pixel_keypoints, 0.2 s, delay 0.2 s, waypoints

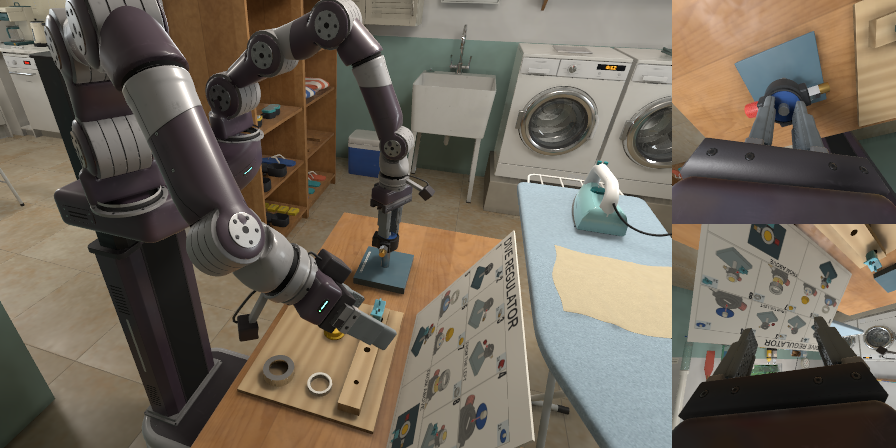R 41 126 531, 70 49 53, -40 -34 85, 76. L 131 14 984, -1 85 52, -75 34 -57, 26. Base. Camera 1453, 1 -86 -52

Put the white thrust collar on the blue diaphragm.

R465584500 L555437494 B500500500
